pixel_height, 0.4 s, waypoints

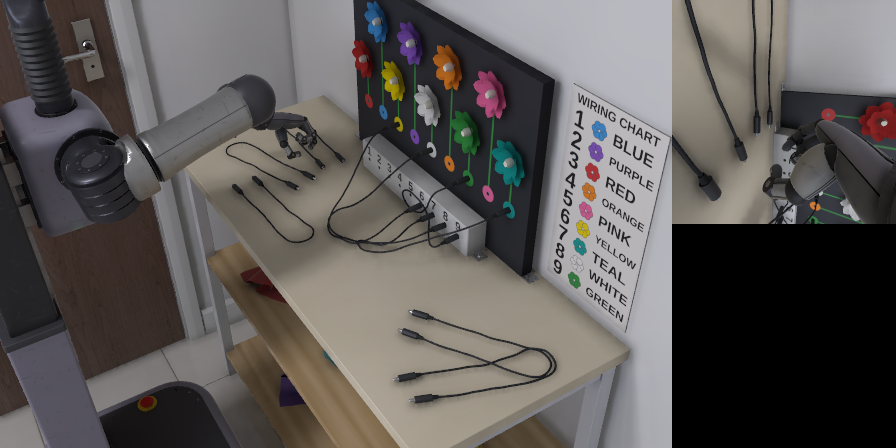R -116 951 1468, 47 78 -42, 72 -5 70, 13, tips 14 22 90, 15 57 92, 5 36 62, -8 34 56. Base. Camera 1013, -3 62 79, 100 6 0

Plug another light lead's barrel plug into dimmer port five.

R309176000500497500499t500500500m500500500r500500500
